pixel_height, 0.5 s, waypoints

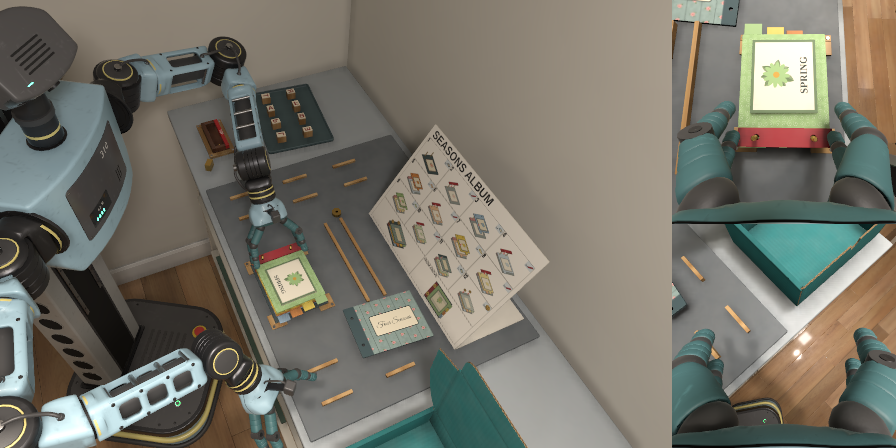R -42 1023 339, 54 82 -17, -30 0 -95, 112, tips 19 -77 124, 19 77 124, -19 78 124, -19 -77 124. L -94 1065 734, 25 83 -50, -90 1 -43, 104, tips 19 61 132, 19 -59 132, -19 -60 132, -19 60 132. Base. Camera 1132, 3 79 61, 100 -4 0

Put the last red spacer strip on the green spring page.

R291414109t500500500i500500500m500500500r500500500 L278250070500500500505t500501500i500497499m500498500r500503499 B500500500
